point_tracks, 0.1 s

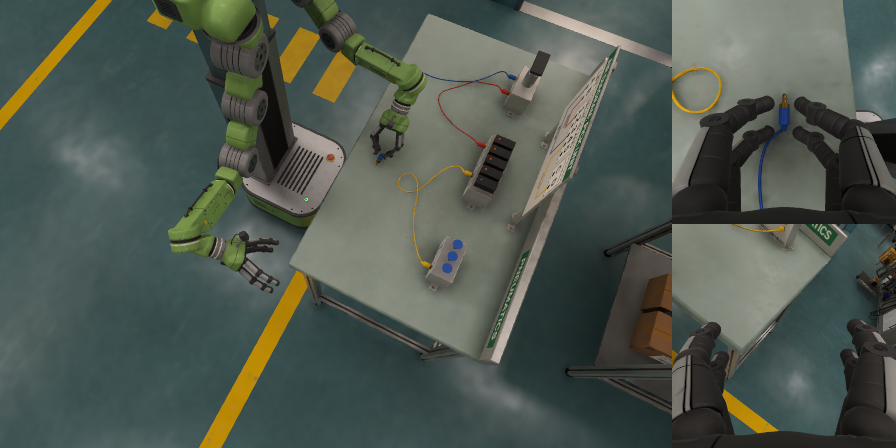R -185 118 1260, 83 32 45, 10 71 -69, 126, tips 18 -74 147, 18 74 147, -18 74 147, -18 -74 147. L 158 -246 1481, -30 78 56, -88 -45 15, 20, tips 18 18 147, 18 -18 147, -18 -18 147, -18 18 147. Base. Camera 1361, -1 -32 -95
0: (231.8, 252.0, 1.206)
1: (271.0, 245.1, 1.311)
2: (270.8, 284.6, 1.210)
3: (0.018, -0.074, 0.147)
4: (0.018, 0.074, 0.147)
5: (-0.018, 0.074, 0.147)
6: (-0.018, -0.074, 0.147)
10: (394.8, 118.3, 1.414)
11: (376.4, 148.0, 1.484)
12: (386.9, 152.9, 1.478)
13: (0.018, 0.018, 0.147)
14: (0.018, -0.018, 0.147)
15: (-0.018, -0.018, 0.147)
16: (-0.018, 0.018, 0.147)
base: (0.000, 0.000, 0.000)

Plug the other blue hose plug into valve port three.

0: (231.8, 252.0, 1.206)
1: (270.9, 245.0, 1.311)
2: (270.8, 284.6, 1.210)
10: (393.6, 121.1, 1.422)
11: (375.5, 150.7, 1.492)
12: (385.9, 155.5, 1.486)
